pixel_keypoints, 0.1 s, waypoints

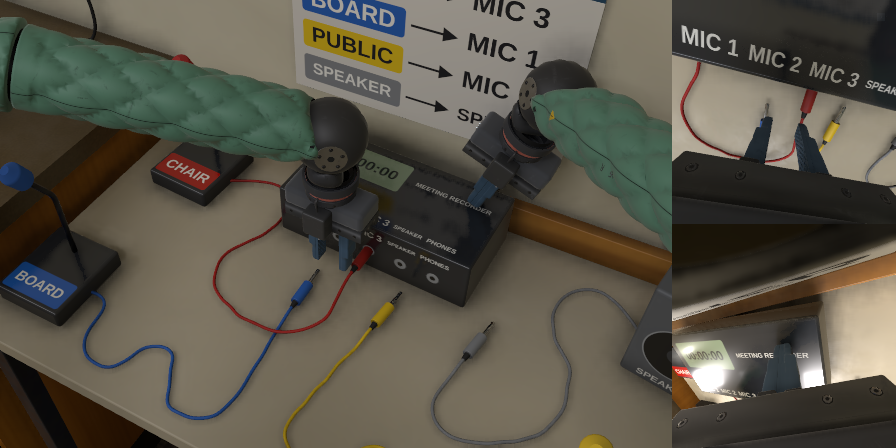R 198 -39 1046, -29 52 80, 80 59 -9, 0. L -5 41 1017, 1 68 73, 86 36 -35, 31. Camera 832, 0 -69 -72

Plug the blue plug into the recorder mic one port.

R680389510632458509646473509 L462459483482565485450544484
